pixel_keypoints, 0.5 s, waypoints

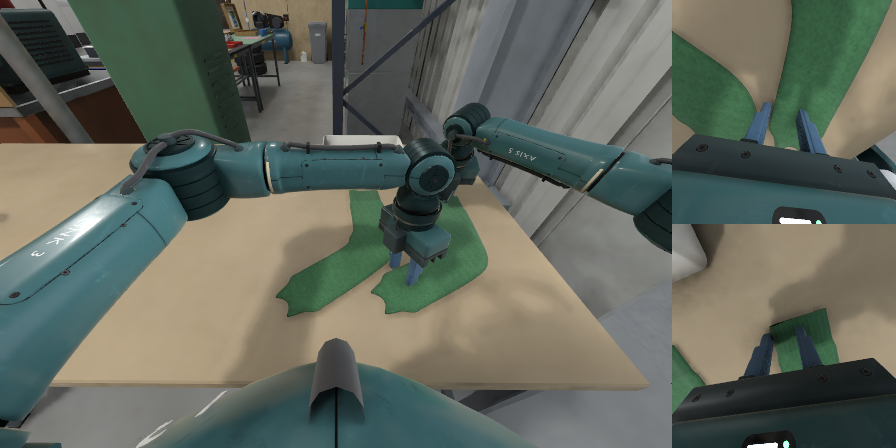R 262 -69 605, 11 54 83, 99 5 -16, 33. L 127 86 440, 4 78 63, 47 54 -70, 36. Base. Head 0 43. Camera 378, 0 -73 -68

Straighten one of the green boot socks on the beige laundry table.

R614408503595460500610460502 L576495503575581507561562480 B500500500 E499500
